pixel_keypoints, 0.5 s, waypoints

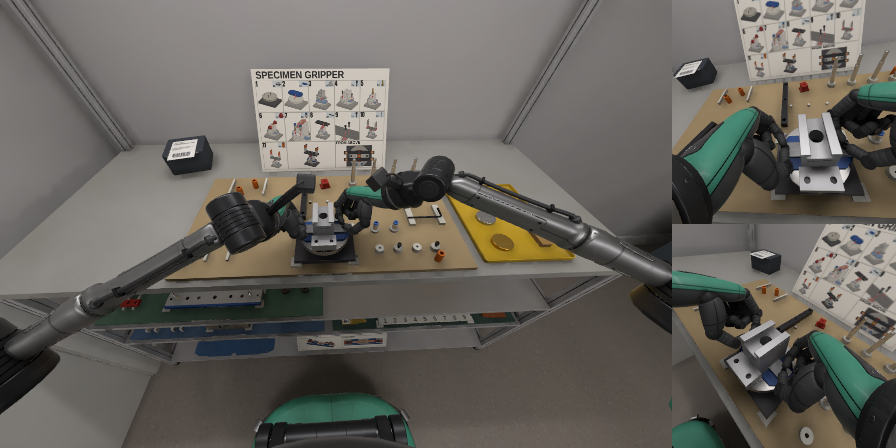R 16 9 507, -40 76 51, -50 -64 58, 0, tips 18 37 107, 19 57 107, 6 43 69, -10 40 61, -21 40 55. L -73 10 505, 42 47 78, 37 70 -62, 0, tips 17 -36 106, 19 -55 108, 6 -44 71, -10 -40 63, -21 -40 57. Base. Head -3 40. Camera 456, 1 -67 -74

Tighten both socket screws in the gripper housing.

R535460431504511499508498509t503522483i504481486m500500495r500501495l500501497 L439439574465511502470502501t503476484i505522482m500500495r500500496l500500497 B500500500
